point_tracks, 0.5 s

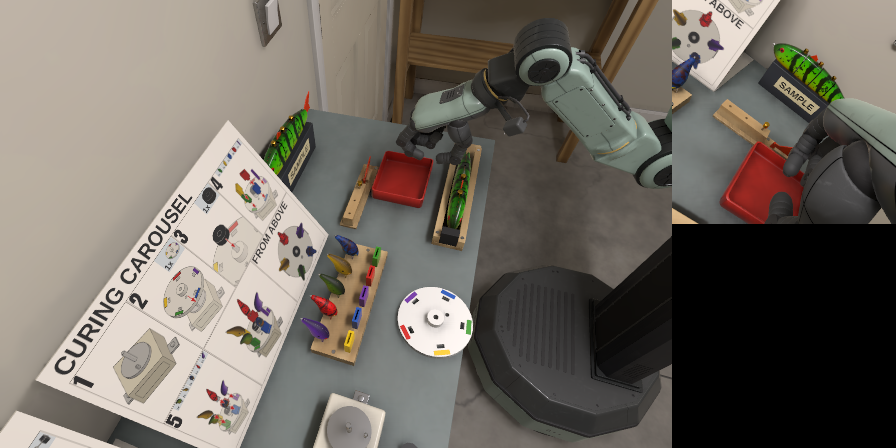R 181 -124 771, 5 58 81, -95 -24 22, 9, tips 22 36 129, 23 77 131, 8 52 90, -13 48 79. Base. Camera 669, -6 -59 -80
0: (438.7, 108.3, 0.673)
1: (436.1, 160.3, 0.767)
2: (421.0, 157.2, 0.774)
3: (0.022, 0.036, 0.129)
4: (0.023, 0.077, 0.131)
5: (0.008, 0.052, 0.090)
6: (-0.013, 0.048, 0.079)
base: (0.000, 0.000, 0.000)

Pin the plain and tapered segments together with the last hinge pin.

0: (372.2, 112.9, 0.690)
1: (378.0, 163.8, 0.783)
2: (363.6, 160.9, 0.790)
4: (0.024, 0.077, 0.131)
5: (0.008, 0.052, 0.089)
